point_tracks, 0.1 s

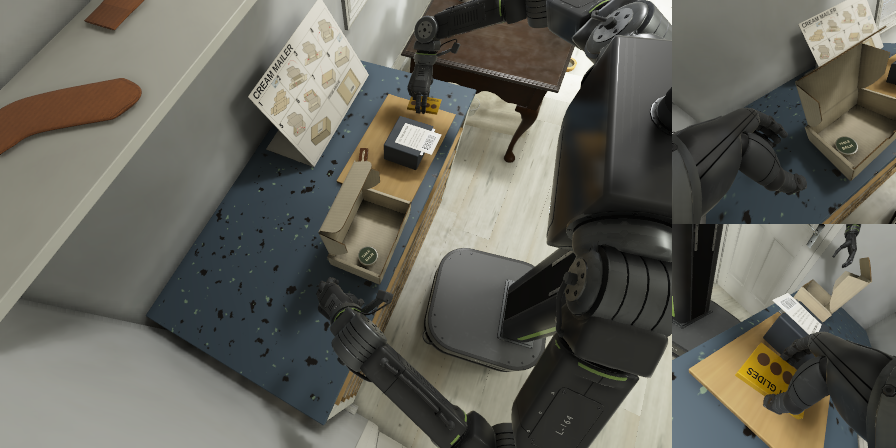R 277 -382 1100, 22 42 88, -35 88 -33, 49, tips 13 11 105, 20 72 105, 5 72 105, -8 35 47, -18 35 43. L 24 150 764, 33 10 94, 80 49 -34, 56, tips 12 -6 105, 18 -74 105, 3 -74 105, -10 -74 102, -24 -76 91. Base. Camera 1759, -14 -40 -91
0: (423.6, 70.7, 0.994)
1: (426.3, 93.0, 1.111)
2: (420.3, 109.8, 1.089)
3: (0.013, 0.011, 0.105)
4: (0.020, 0.072, 0.105)
5: (0.005, 0.072, 0.105)
6: (-0.008, 0.035, 0.047)
7: (-0.018, 0.035, 0.043)
10: (326.6, 297.1, 0.651)
11: (360.4, 301.7, 0.751)
12: (332.1, 282.4, 0.777)
13: (0.012, -0.006, 0.105)
14: (0.018, -0.074, 0.105)
15: (0.003, -0.074, 0.105)
16: (-0.010, -0.074, 0.102)
17: (-0.024, -0.076, 0.091)
base: (0.000, 0.000, 0.000)

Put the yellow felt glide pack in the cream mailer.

0: (423.7, 67.7, 0.985)
1: (425.8, 92.4, 1.100)
2: (421.1, 105.6, 1.082)
3: (0.014, 0.034, 0.100)
4: (0.019, 0.061, 0.105)
5: (0.005, 0.060, 0.103)
6: (-0.009, 0.035, 0.047)
10: (326.4, 297.1, 0.651)
11: (360.2, 301.8, 0.751)
12: (331.9, 282.3, 0.777)
13: (0.012, -0.005, 0.105)
17: (-0.024, -0.076, 0.092)
